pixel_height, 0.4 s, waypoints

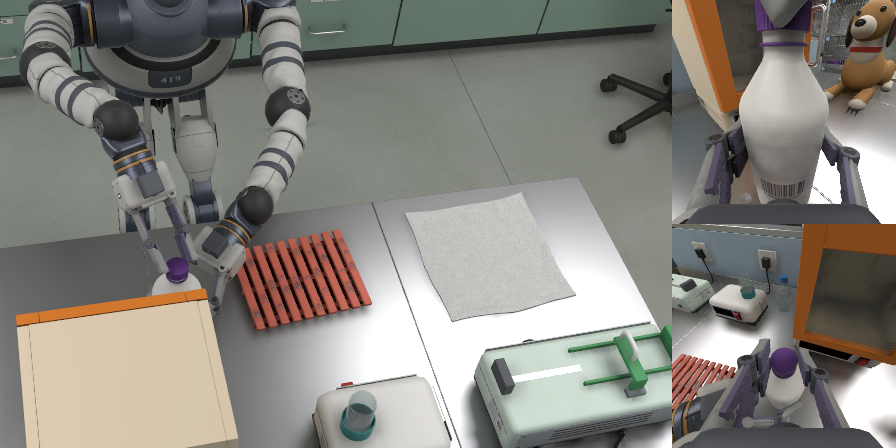R -101 1285 965, 46 57 -68, -83 0 -56, 34. L -96 1413 956, -51 21 -84, -86 0 52, 79. Camera 1512, 9 77 63, 99 -12 0

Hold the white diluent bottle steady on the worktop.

R173256227500500500490 L176307098500500500490
